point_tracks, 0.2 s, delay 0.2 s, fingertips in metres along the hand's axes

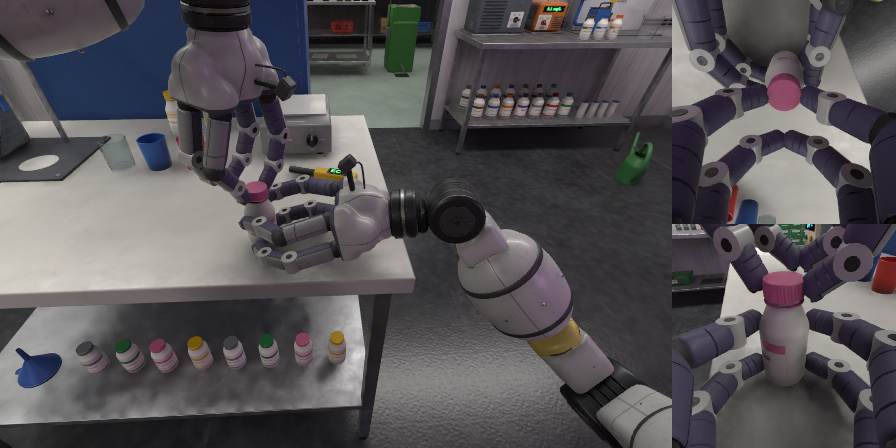R -134 -2 617, -96 6 26, 16 -62 77, 46, tips 30 -35 233, 29 36 233, -29 37 234, -29 -36 233. L -166 -78 578, -7 75 66, -50 55 -67, 32, tips 29 29 233, 29 -29 234, -29 -9 230, -29 10 230. Camera 436, 0 -78 -62
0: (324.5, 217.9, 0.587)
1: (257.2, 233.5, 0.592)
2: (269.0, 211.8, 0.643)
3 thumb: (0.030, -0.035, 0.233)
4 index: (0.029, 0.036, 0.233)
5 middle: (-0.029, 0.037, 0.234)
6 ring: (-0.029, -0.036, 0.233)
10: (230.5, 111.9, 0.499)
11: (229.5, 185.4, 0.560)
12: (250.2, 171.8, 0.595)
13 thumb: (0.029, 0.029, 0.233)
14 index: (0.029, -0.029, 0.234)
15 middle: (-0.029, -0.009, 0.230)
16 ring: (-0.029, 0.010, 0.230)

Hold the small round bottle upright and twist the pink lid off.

0: (324.6, 218.4, 0.587)
1: (258.8, 231.2, 0.598)
2: (267.8, 214.5, 0.638)
3 thumb: (0.029, -0.011, 0.224)
4 index: (0.029, 0.001, 0.220)
5 middle: (-0.029, 0.001, 0.220)
6 ring: (-0.029, -0.002, 0.220)
10: (228.6, 113.3, 0.495)
11: (232.3, 186.7, 0.557)
12: (242.3, 175.6, 0.586)
13 thumb: (0.029, 0.005, 0.224)
14 index: (0.029, 0.009, 0.217)
15 middle: (-0.029, 0.017, 0.217)
16 ring: (-0.029, -0.016, 0.217)
